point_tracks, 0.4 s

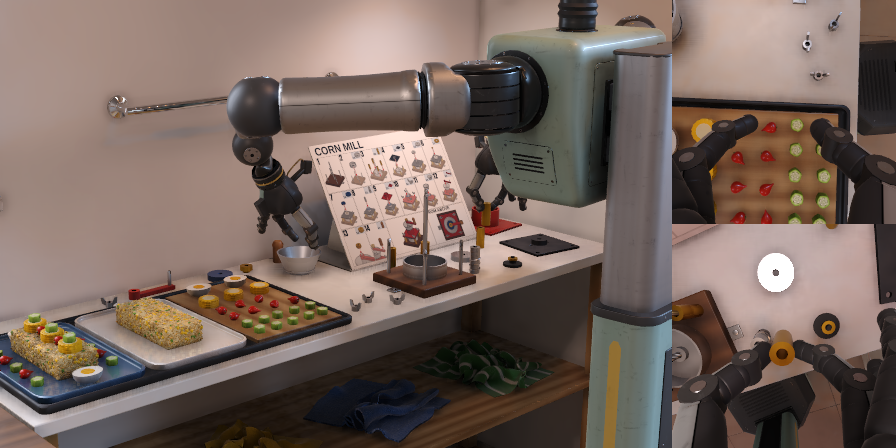R 338 -44 2473, -10 87 48, 91 -11 41, 13, tips 0 -17 144, 23 80 145, 0 13 146, -23 80 144. L -67 28 2186, 38 75 55, 63 22 -74, 43, tips 0 32 145, 23 -102 129, 0 -30 146, -23 -103 129. Base. Camera 748, 0 -97 -26
0: (495.9, 154.7, 2.416)
1: (480.3, 204.0, 2.467)
2: (492.8, 202.5, 2.480)
3: (0.000, -0.017, 0.144)
4: (0.023, 0.080, 0.145)
5: (0.000, 0.013, 0.146)
6: (-0.023, 0.080, 0.144)
10: (276.5, 190.7, 2.120)
11: (311.1, 240.9, 2.163)
12: (291.5, 233.4, 2.210)
13: (0.000, 0.032, 0.145)
14: (0.023, -0.102, 0.129)
15: (0.000, -0.030, 0.146)
16: (-0.023, -0.103, 0.129)
base: (0.000, 0.000, 0.000)

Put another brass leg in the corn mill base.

0: (483.4, 158.3, 2.337)
1: (470.0, 208.9, 2.389)
2: (477.9, 207.9, 2.398)
3: (0.000, -0.006, 0.140)
5: (0.000, -0.005, 0.139)
6: (-0.023, 0.078, 0.145)
10: (276.2, 190.8, 2.120)
11: (311.0, 241.0, 2.162)
12: (291.2, 233.4, 2.210)
14: (0.023, -0.102, 0.130)
